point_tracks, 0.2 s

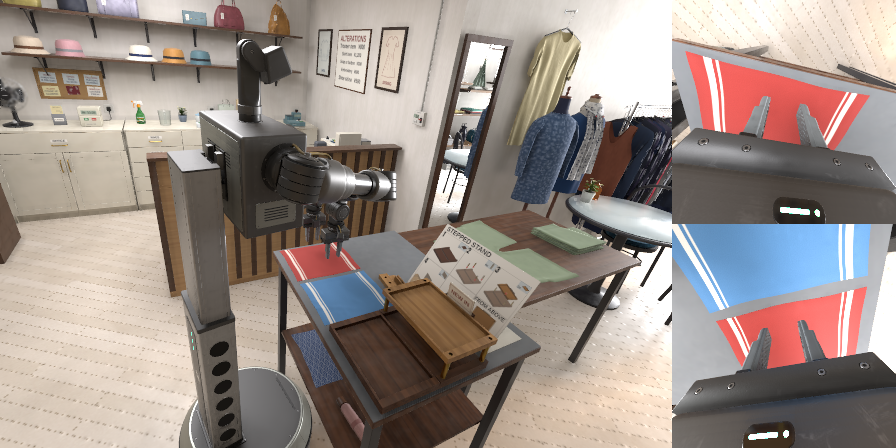R -13 129 1421, -9 89 45, -90 12 -42, 39. L -114 66 1603, -8 89 45, 90 -13 42, 38. Base. Camera 854, 8 -89 -45
0: (334.4, 228.5, 1.367)
1: (338.1, 252.5, 1.433)
2: (325.5, 254.7, 1.409)
10: (312.4, 214.3, 1.549)
11: (316.8, 236.1, 1.615)
12: (305.4, 237.9, 1.591)
base: (0.000, 0.000, 0.000)

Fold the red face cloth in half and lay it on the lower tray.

0: (330.6, 233.4, 1.387)
1: (334.3, 256.7, 1.454)
2: (321.9, 259.0, 1.429)
10: (312.5, 214.3, 1.548)
11: (316.9, 236.1, 1.615)
12: (305.5, 237.9, 1.590)
